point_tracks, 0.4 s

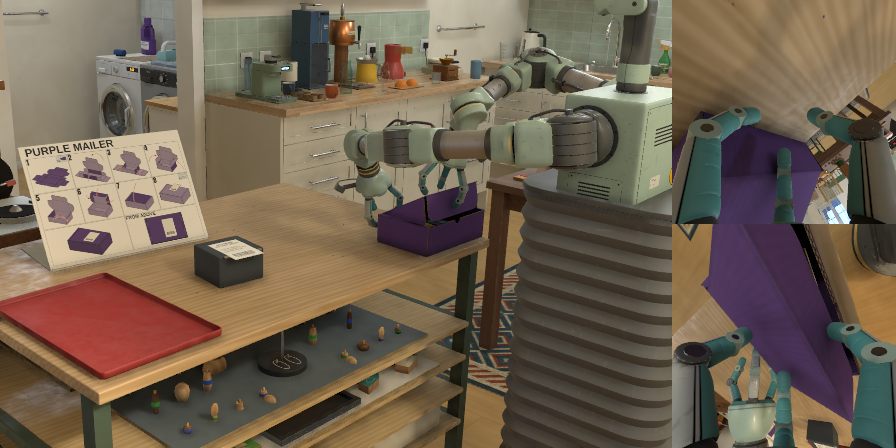R 266 -84 2153, -26 83 49, -26 43 -86, 80, tips 0 -48 147, 52 31 146, -30 17 146. L 123 -30 2235, 24 72 65, -52 -47 71, 60, tips 0 38 147, 33 -19 146, -33 -19 146. Base. Camera 1587, 3 -95 -30
0: (452.2, 150.5, 2.094)
1: (440.0, 183.2, 2.196)
2: (434.0, 198.5, 2.110)
3: (0.000, -0.048, 0.147)
4: (0.052, 0.031, 0.146)
5: (-0.030, 0.017, 0.146)
10: (370.9, 178.5, 2.157)
11: (372.2, 205.1, 2.264)
12: (388.9, 218.8, 2.207)
13: (0.000, 0.038, 0.147)
14: (0.033, -0.019, 0.146)
15: (-0.033, -0.019, 0.146)
base: (0.000, 0.000, 0.000)

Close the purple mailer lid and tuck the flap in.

0: (448.0, 153.3, 2.105)
1: (437.3, 188.3, 2.198)
2: (432.3, 200.6, 2.124)
4: (0.046, 0.026, 0.147)
5: (-0.030, 0.017, 0.145)
10: (371.4, 178.8, 2.157)
11: (372.4, 205.1, 2.265)
12: (389.7, 219.5, 2.205)
13: (0.000, 0.039, 0.147)
15: (-0.035, -0.026, 0.147)
